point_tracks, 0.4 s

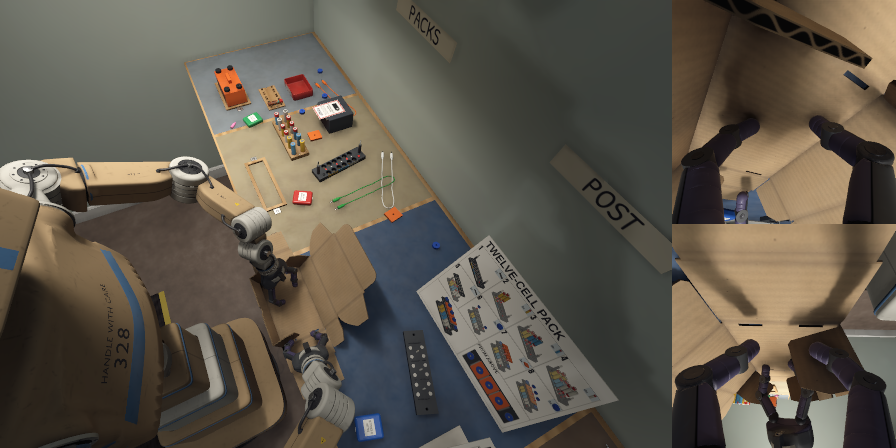R -93 323 939, -26 -10 96, -92 32 -22, 48, tips 0 -32 146, 0 32 147. L -147 211 1029, 25 62 74, 51 -74 45, 47, tips 0 33 146, 0 -32 146. Base. Camera 1869, 3 -50 -86
0: (310.1, 359.0, 0.824)
1: (313.3, 333.3, 0.946)
2: (290.5, 342.8, 0.932)
3: (0.000, -0.032, 0.146)
4: (0.000, 0.032, 0.147)
10: (272.2, 271.4, 0.940)
11: (293.6, 282.4, 1.044)
12: (281.1, 300.6, 1.014)
13: (0.000, 0.033, 0.146)
14: (0.000, -0.032, 0.146)
base: (0.000, 0.000, 0.000)

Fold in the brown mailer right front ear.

0: (300.8, 339.9, 0.851)
1: (301.2, 317.7, 0.973)
2: (281.1, 328.6, 0.956)
4: (0.000, 0.028, 0.146)
10: (271.3, 272.3, 0.947)
11: (292.7, 282.4, 1.053)
12: (279.2, 301.9, 1.020)
13: (0.000, 0.031, 0.146)
14: (0.000, -0.039, 0.148)
